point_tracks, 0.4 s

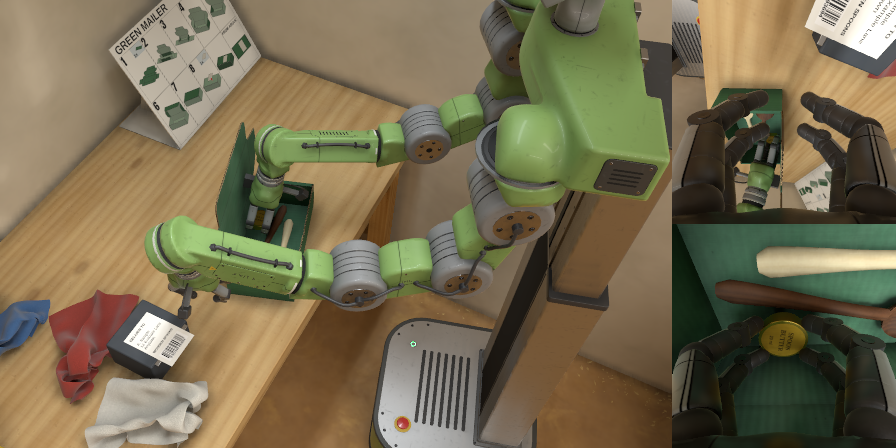R -177 -15 1609, -23 58 78, -14 78 -61, 35, tips 18 -26 145, 18 24 145, -18 23 145, -18 -24 145. L -247 120 1317, 2 35 94, -99 -13 6, 30, tips 18 23 146, 18 -23 147, -18 -23 146, -18 22 147. Base. Camera 2113, 2 -61 -79
0: (266.9, 184.7, 1.515)
1: (261.4, 207.6, 1.626)
2: (256.7, 225.8, 1.592)
3: (0.018, -0.026, 0.145)
4: (0.018, 0.024, 0.145)
5: (-0.018, 0.023, 0.145)
6: (-0.018, -0.024, 0.145)
10: (192.4, 267.8, 1.204)
11: (192.9, 284.0, 1.318)
12: (218.4, 287.5, 1.315)
13: (0.018, 0.023, 0.146)
14: (0.018, -0.023, 0.147)
15: (-0.018, -0.023, 0.146)
16: (-0.018, 0.022, 0.147)
base: (0.000, 0.000, 0.000)

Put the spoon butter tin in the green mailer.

0: (273.2, 161.4, 1.455)
1: (267.7, 184.6, 1.570)
2: (261.7, 207.6, 1.528)
3: (0.018, -0.031, 0.147)
4: (0.018, 0.031, 0.147)
5: (-0.018, 0.031, 0.147)
6: (-0.018, -0.031, 0.147)
10: (192.6, 267.7, 1.204)
11: (192.9, 284.0, 1.318)
12: (218.7, 287.5, 1.315)
14: (0.018, -0.023, 0.146)
16: (-0.018, 0.023, 0.147)
